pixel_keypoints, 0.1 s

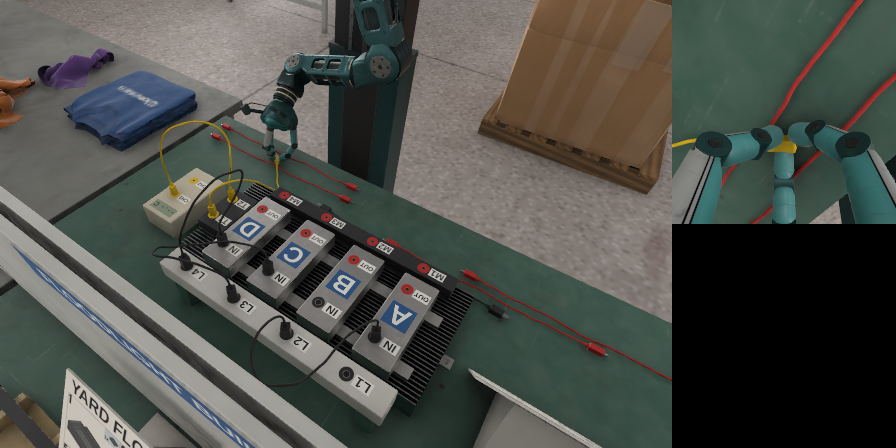R -173 -193 1184, -19 81 55, 45 -43 78, 11, tips 0 -10 150, 12 7 152, -16 9 152. Base. Camera 769, 3 -67 -74

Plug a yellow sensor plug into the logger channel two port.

R443334497436396501439393494t500506497i488493493m514492493 B500500500
